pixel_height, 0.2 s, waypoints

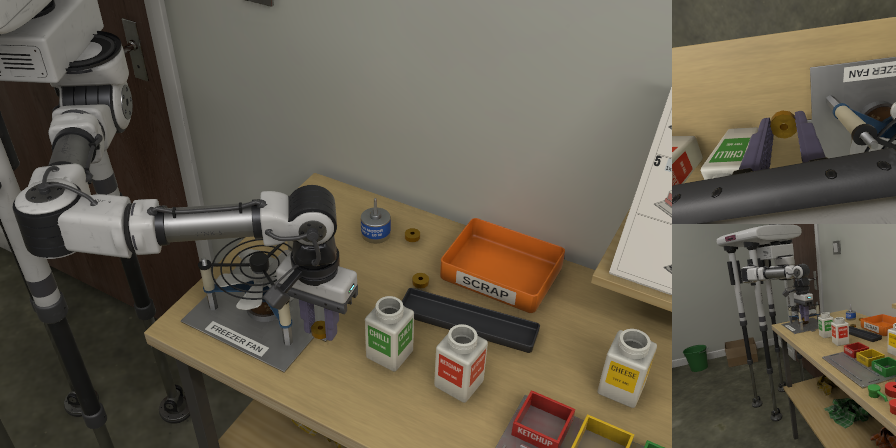R -66 909 835, -1 100 0, -90 0 44, 27. Base. Camera 998, -3 64 76, 100 5 0

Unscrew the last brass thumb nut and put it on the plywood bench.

R326344056499557500473 B500500500
